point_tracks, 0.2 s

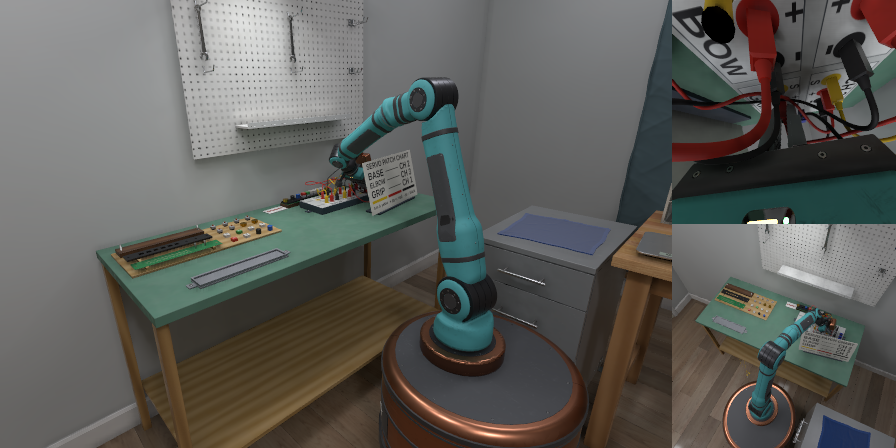R 131 -173 1775, 50 50 71, -72 -22 65, 10. Base. Camera 1252, -2 -94 -34
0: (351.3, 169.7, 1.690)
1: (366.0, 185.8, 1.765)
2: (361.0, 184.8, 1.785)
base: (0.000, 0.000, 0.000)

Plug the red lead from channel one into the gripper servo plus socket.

0: (351.4, 169.6, 1.690)
1: (367.3, 186.1, 1.760)
2: (359.7, 184.6, 1.790)
